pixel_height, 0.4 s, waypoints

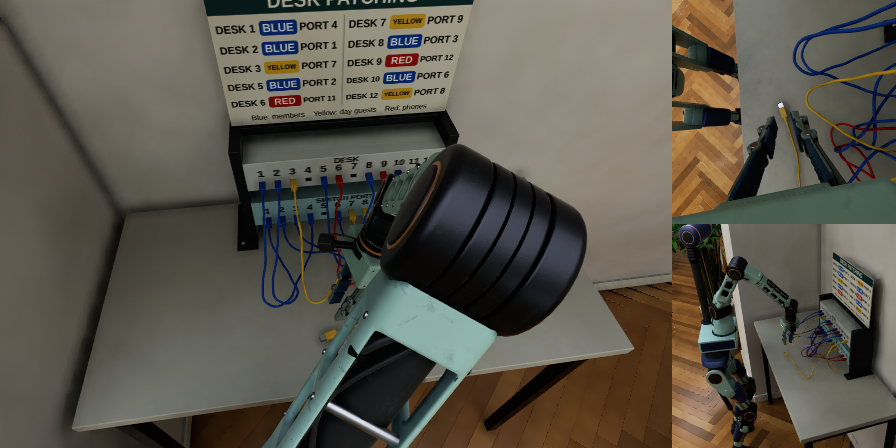R 19 699 380, -30 95 -10, -32 -1 95, 27. Base. Camera 820, 1 77 64, 100 -2 0

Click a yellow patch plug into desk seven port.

R335318072500488499500 B500500500
